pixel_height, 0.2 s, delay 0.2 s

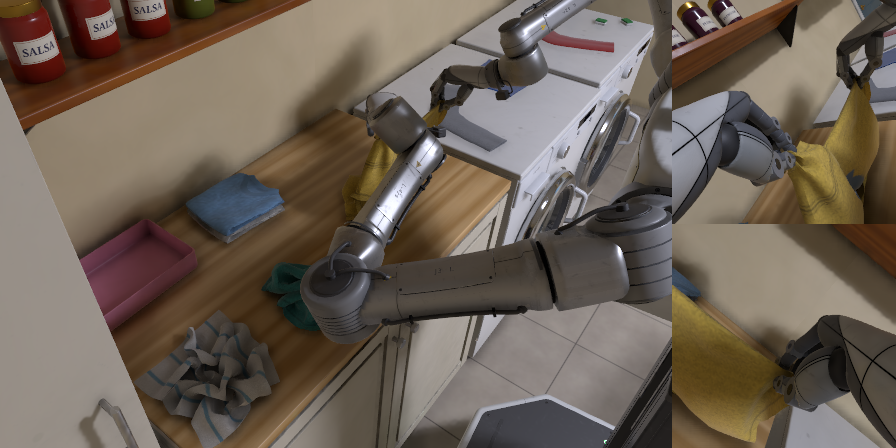R 257 731 1249, -33 93 18, -81 -38 45, 0, tips 19 53 130, 27 62 136, 7 59 134, -11 55 132. L 99 672 1043, -5 90 42, 9 43 -90, 0, tips 19 -52 131, 25 -65 137, 6 -61 136, -11 -54 131. Base. Camera 915, 0 67 75, 100 0 0

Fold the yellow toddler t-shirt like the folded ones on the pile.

R440107184500500500500t503526485i493476489m500491496 L383132243500500500500t503471483i496527488m500513493 B500500500
